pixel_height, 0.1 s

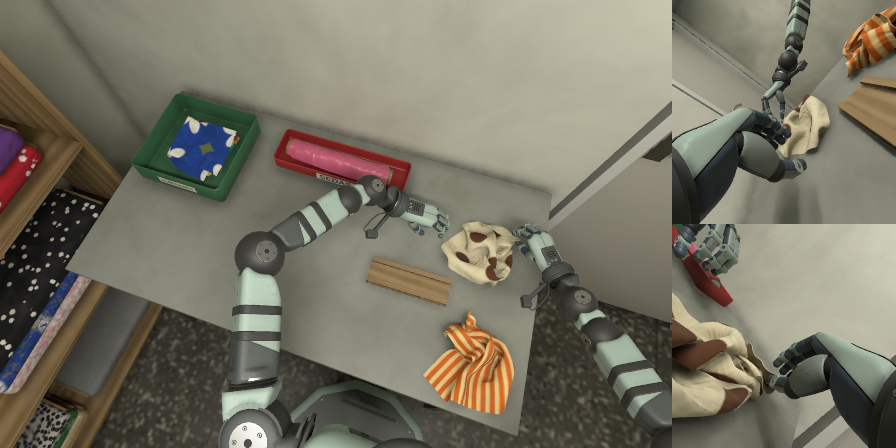R 437 899 366, -16 77 61, -20 -63 75, 12, tips 13 27 104, 18 52 106, 3 51 105, -11 51 103. L 224 892 379, 42 90 -10, -87 43 23, 34, tips 13 -16 104, 18 -63 105, 3 -63 106, -10 -63 102. Base. Camera 957, -1 91 41, 100 1 0

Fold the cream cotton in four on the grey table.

R517238057500500500501t500499500i500499500m500501500r500501500 L430232065500500500499t500500500i500501500m500501500r500500500 B500500500
